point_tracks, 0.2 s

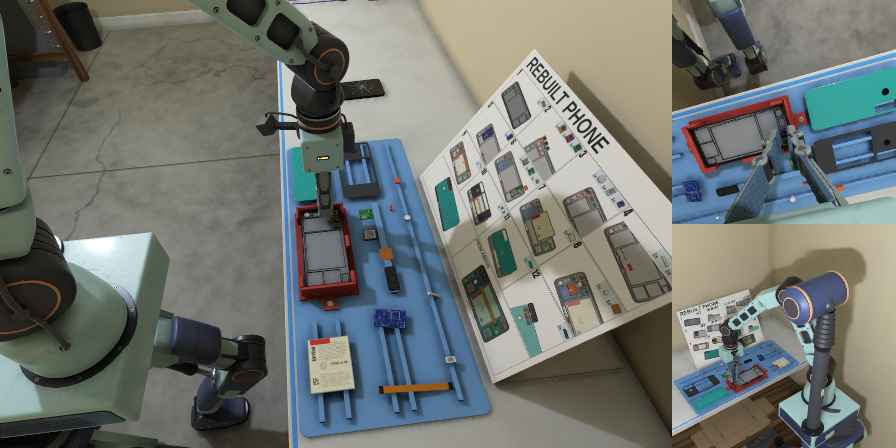R -20 -37 714, 2 62 78, -11 -78 62, 13. Camera 578, -3 -63 -78
0: (320.4, 151.9, 0.620)
1: (324.6, 209.2, 0.703)
2: (322.9, 195.8, 0.724)

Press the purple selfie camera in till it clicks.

0: (320.5, 158.0, 0.611)
1: (325.8, 223.7, 0.683)
2: (322.2, 193.7, 0.727)
